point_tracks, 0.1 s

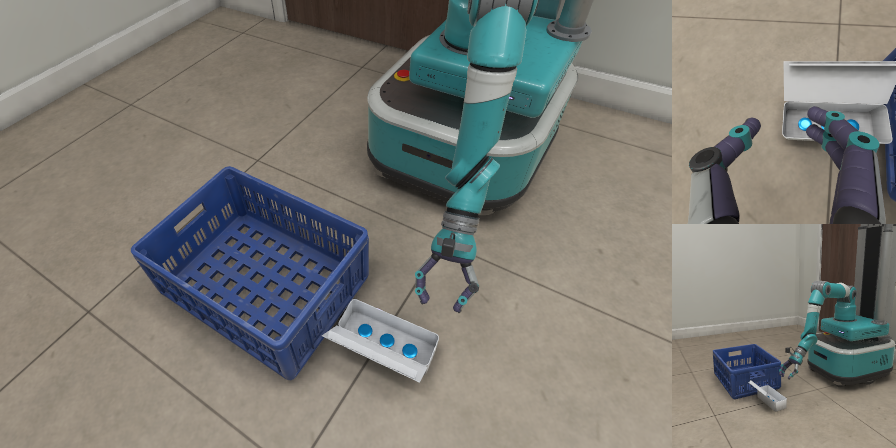R 184 133 747, -20 97 12, -92 -23 33, 42, tips 0 -29 122, 10 28 123, -10 28 123. Camera 844, -6 -65 -76
0: (456.3, 232.5, 0.734)
1: (458.5, 304.3, 0.737)
2: (422.8, 294.2, 0.758)
3: (0.000, -0.029, 0.122)
4: (0.010, 0.028, 0.123)
5: (-0.010, 0.028, 0.123)

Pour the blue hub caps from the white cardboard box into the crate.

0: (456.3, 232.6, 0.733)
1: (458.7, 304.4, 0.737)
2: (422.9, 294.3, 0.758)
3: (0.000, -0.030, 0.122)
5: (-0.010, 0.027, 0.123)
